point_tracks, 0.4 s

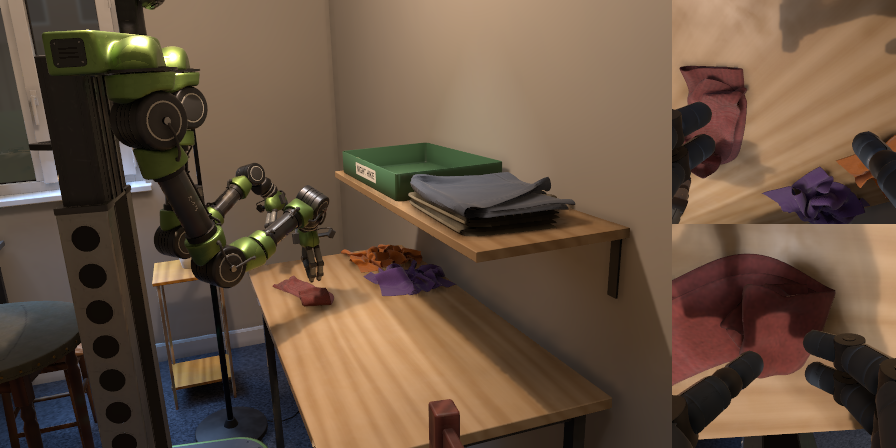R -70 150 1662, 11 98 16, 40 10 -91, 26, tips 0 -22 146, 12 21 147, -12 21 147. L -166 35 1898, 33 94 3, 59 -23 78, 90, tips 0 54 145, 12 -54 146, -12 -53 147. Base. Camera 670, -6 -96 -27
0: (306.6, 234.2, 1.643)
1: (308.7, 272.3, 1.683)
2: (314.2, 275.2, 1.641)
3: (0.000, -0.022, 0.146)
4: (0.012, 0.021, 0.147)
5: (-0.012, 0.021, 0.147)
10: (274.2, 199.8, 1.894)
11: (296.4, 229.4, 1.940)
12: (275.0, 237.3, 1.855)
13: (0.000, 0.054, 0.145)
14: (0.012, -0.054, 0.146)
15: (-0.012, -0.053, 0.147)
base: (0.000, 0.000, 0.000)

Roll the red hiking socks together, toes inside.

0: (308.5, 233.8, 1.627)
1: (310.2, 272.0, 1.669)
2: (315.9, 275.2, 1.627)
3: (0.000, -0.023, 0.146)
10: (274.3, 199.8, 1.894)
11: (296.4, 229.4, 1.940)
12: (275.1, 237.3, 1.855)
15: (-0.012, -0.054, 0.146)
